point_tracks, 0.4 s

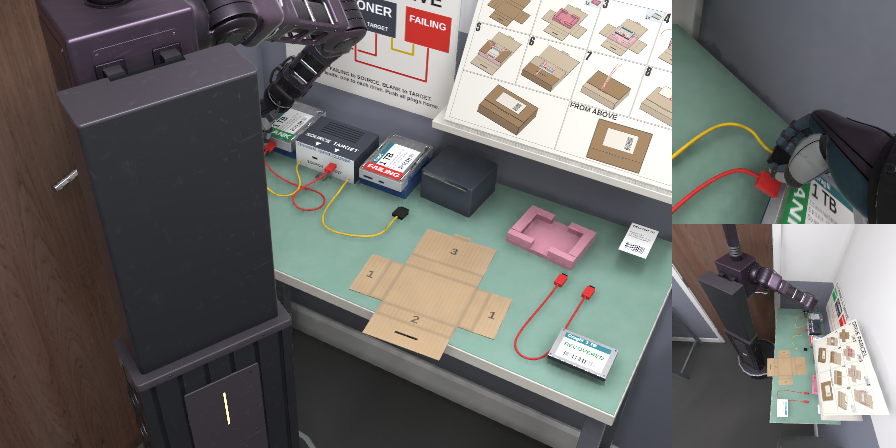R -174 -187 1873, 0 76 65, -87 -33 38, 23, tips 13 23 104, 20 59 105, 5 58 105, -9 36 47, -18 35 43. Base. Camera 1138, -1 -75 -66
0: (252.9, 92.7, 1.794)
1: (264.6, 141.8, 1.865)
2: (248.6, 136.2, 1.881)
3: (0.013, 0.023, 0.104)
4: (0.020, 0.059, 0.105)
5: (0.005, 0.058, 0.105)
6: (-0.009, 0.036, 0.047)
7: (-0.018, 0.035, 0.043)
base: (0.000, 0.000, 0.000)

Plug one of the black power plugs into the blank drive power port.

0: (252.6, 89.8, 1.791)
1: (264.7, 139.2, 1.861)
2: (247.7, 133.3, 1.878)
3: (0.012, 0.021, 0.104)
4: (0.020, 0.060, 0.105)
5: (0.005, 0.059, 0.105)
6: (-0.009, 0.035, 0.048)
